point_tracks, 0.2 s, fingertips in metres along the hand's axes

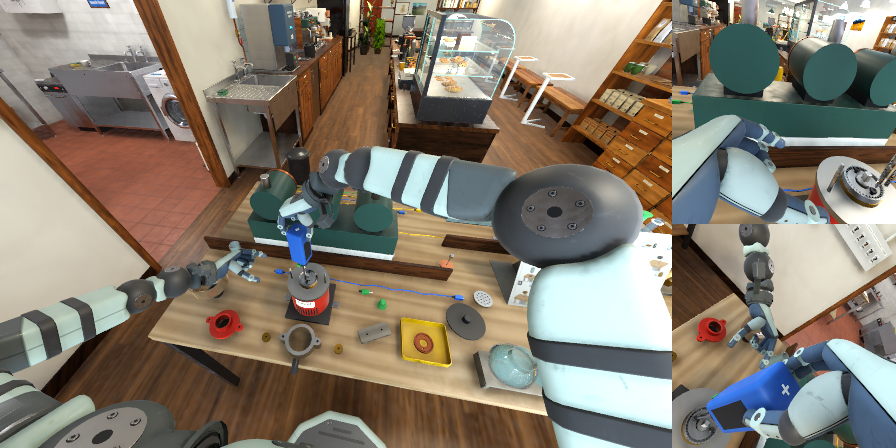R -91 22 538, 1 72 69, -97 -17 19, 35, tips 20 12 104, 19 61 105, 5 58 104, -8 32 49. L -220 123 653, 86 36 36, 0 70 -71, 49, tips 13 2 105, 13 -81 106, 5 -37 62, -9 -34 55. Base. Head 10 45. Camera 1565, 0 -71 -71
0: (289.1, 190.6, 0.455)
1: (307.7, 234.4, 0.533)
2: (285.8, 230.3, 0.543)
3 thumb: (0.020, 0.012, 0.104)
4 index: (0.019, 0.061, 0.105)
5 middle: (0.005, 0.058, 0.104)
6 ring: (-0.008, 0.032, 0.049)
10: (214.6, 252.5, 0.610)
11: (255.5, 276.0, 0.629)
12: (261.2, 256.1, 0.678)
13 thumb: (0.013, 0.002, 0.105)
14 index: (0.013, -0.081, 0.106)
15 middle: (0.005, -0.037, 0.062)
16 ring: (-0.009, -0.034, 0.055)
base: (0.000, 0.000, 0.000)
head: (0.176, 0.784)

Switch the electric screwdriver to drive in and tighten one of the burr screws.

0: (289.0, 190.2, 0.454)
1: (304.5, 233.5, 0.533)
2: (288.7, 230.6, 0.541)
3 thumb: (0.019, 0.043, 0.095)
4 index: (0.018, 0.044, 0.100)
5 middle: (0.005, 0.046, 0.099)
6 ring: (-0.009, 0.031, 0.049)
10: (214.6, 252.5, 0.610)
11: (255.5, 276.1, 0.628)
12: (261.2, 256.0, 0.678)
14 index: (0.013, -0.081, 0.105)
